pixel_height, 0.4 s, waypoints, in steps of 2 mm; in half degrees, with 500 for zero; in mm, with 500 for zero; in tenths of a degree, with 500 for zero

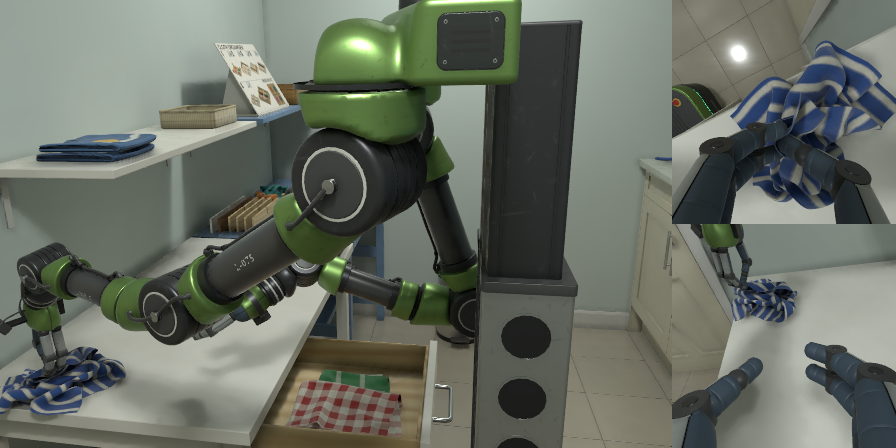R -275 519 1079, -83 53 19, 22 0 98, 40, tips 0 -29 146, 12 28 147, -12 28 147. L -582 575 1040, 0 100 0, -73 0 68, 0, tips 0 3 141, 12 -6 144, -12 -6 144. Base. Camera 1451, -1 28 96, 100 3 0

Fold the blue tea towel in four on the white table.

R206327466501500499501t500500500i500500500m500500500 L053340463500500499500t500485492i500512494m500514494 B500500500
